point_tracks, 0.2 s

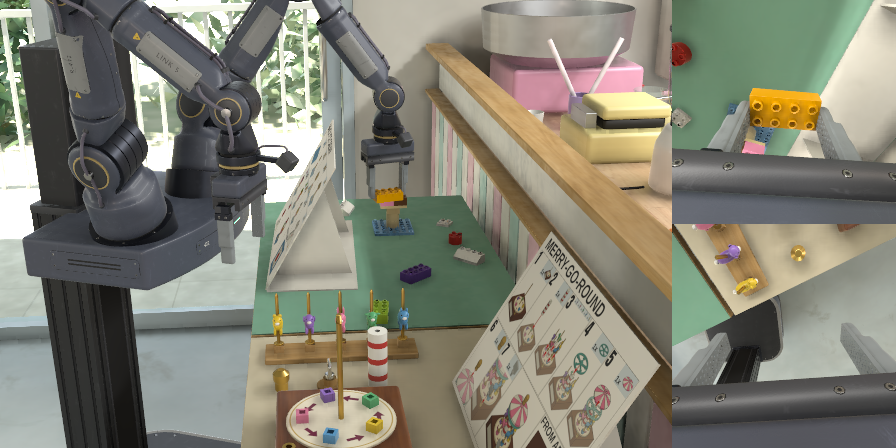R -149 29 1399, 2 94 34, -31 33 -89, 110. L 116 -75 1960, 1 93 38, -95 12 -28, 62. Base. Camera 747, -2 -94 -34
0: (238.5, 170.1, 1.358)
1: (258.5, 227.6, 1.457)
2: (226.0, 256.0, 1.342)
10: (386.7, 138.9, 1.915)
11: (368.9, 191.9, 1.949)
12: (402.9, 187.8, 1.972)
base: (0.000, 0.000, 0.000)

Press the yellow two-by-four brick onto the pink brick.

0: (238.4, 170.1, 1.358)
1: (258.5, 227.6, 1.458)
2: (225.9, 255.9, 1.342)
10: (389.2, 136.2, 1.971)
11: (373.8, 187.2, 2.010)
12: (404.0, 184.8, 2.021)
